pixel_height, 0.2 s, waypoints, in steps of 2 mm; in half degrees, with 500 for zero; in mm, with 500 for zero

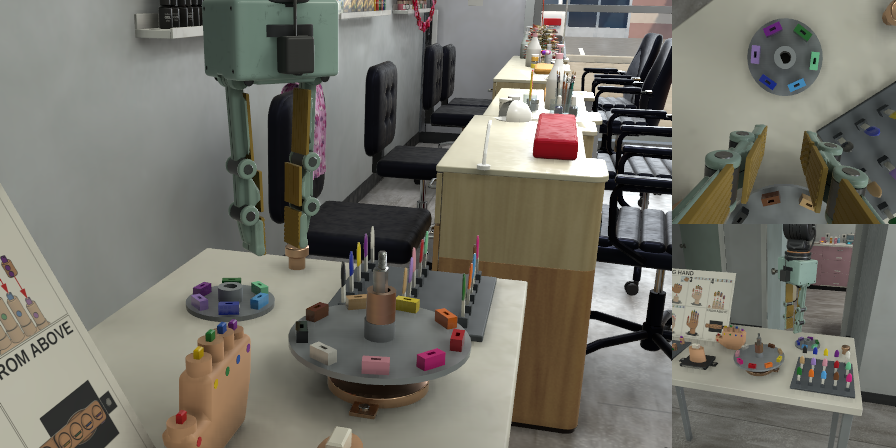R -63 244 826, 2 100 -2, 84 0 55, 39. Camera 1215, 0 28 96, 100 -2 0

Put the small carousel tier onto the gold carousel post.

R247242470502498502500
